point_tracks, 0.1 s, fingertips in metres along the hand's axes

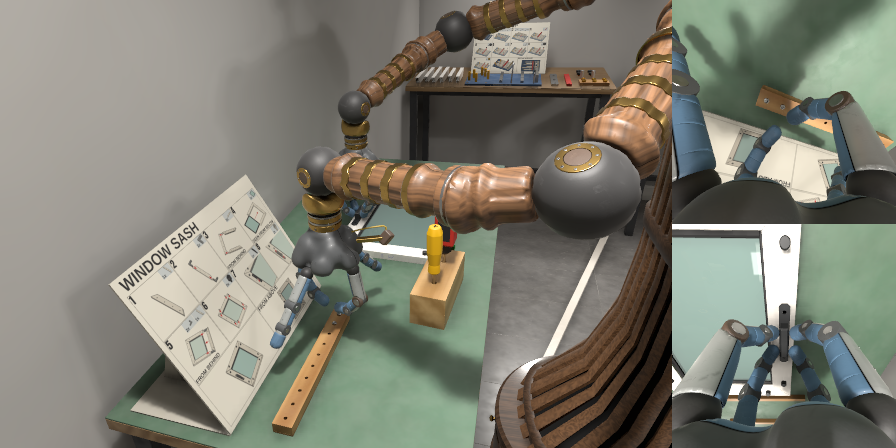R 65 -42 1395, 7 89 46, -43 -39 82, 27, tips 0 -23 178, 24 1 179, 1 24 178, -23 -1 179. L -7 161 974, 6 88 46, 76 26 -59, 18, tips 0 19 163, 146 0 157, 0 -19 163, -146 0 158. Base. Camera 653, -6 -89 -46
0: (356.4, 167.0, 1.340)
1: (362.6, 210.8, 1.375)
2: (354.5, 204.7, 1.414)
3 thumb: (0.000, -0.023, 0.178)
4 index: (0.024, 0.001, 0.179)
5 middle: (0.001, 0.024, 0.178)
6 ring: (-0.023, -0.001, 0.179)
10: (326.8, 253.2, 0.918)
11: (338.8, 310.0, 0.963)
12: (323.7, 302.9, 0.985)
13 thumb: (0.000, 0.019, 0.163)
14 index: (0.146, 0.000, 0.157)
15 middle: (0.000, -0.019, 0.163)
16 ring: (-0.146, 0.000, 0.158)
base: (0.000, 0.000, 0.000)

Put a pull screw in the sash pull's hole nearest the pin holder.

0: (356.4, 167.0, 1.340)
1: (362.8, 211.0, 1.374)
2: (354.4, 204.5, 1.415)
3 thumb: (0.000, -0.024, 0.178)
4 index: (0.024, 0.000, 0.178)
5 middle: (0.000, 0.025, 0.179)
6 ring: (-0.025, 0.000, 0.179)
10: (326.8, 253.2, 0.919)
11: (338.7, 310.0, 0.963)
12: (323.7, 303.0, 0.985)
